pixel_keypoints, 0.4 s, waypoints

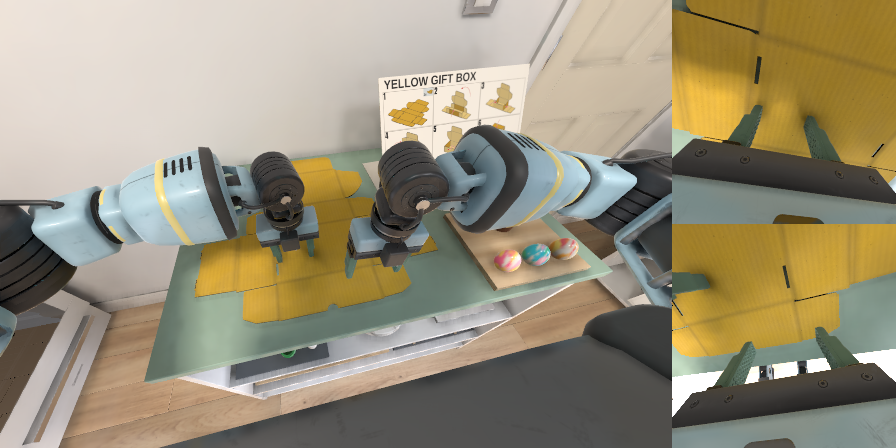R 71 83 437, -10 66 74, 98 -9 20, 84. L -92 66 519, 0 64 77, 97 -17 14, 59. Base. Head -12 50. Camera 455, 0 -64 -76

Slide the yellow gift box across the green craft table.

R553501503509569500562558503 L442495503471541501433552501 B501499500 E499500
